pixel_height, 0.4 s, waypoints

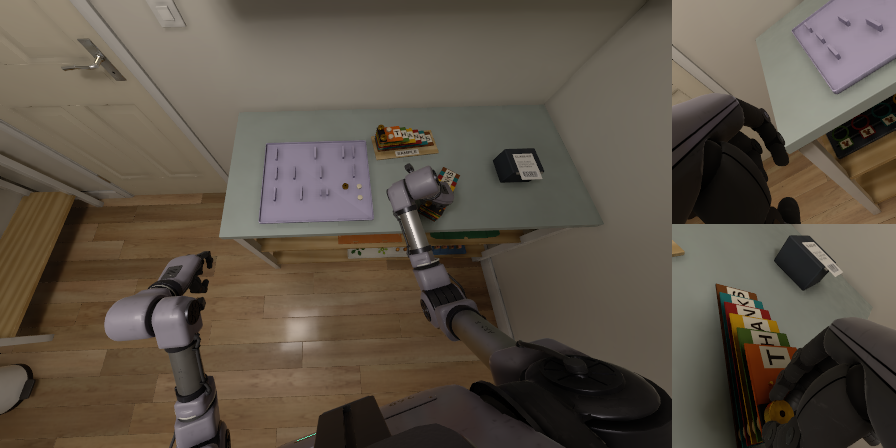R 326 707 361, 0 100 0, 95 0 30, 16, tips 15 30 123, 22 61 125, 5 63 125, -12 42 56, -28 39 51. L -359 638 95, 0 100 0, 15 0 -99, 15, tips 15 -25 109, 23 -67 109, 5 -43 74, -11 -40 66, -27 -38 59. Base. Head -17 69. Camera 784, 0 93 36, 100 0 0

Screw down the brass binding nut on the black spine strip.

R428200078499500500486t500501500i500499500m500499500r500501500l500501500 L207274147500500500501t500500500i501500500m500500500r500500500l500500500 B500500500 E501500
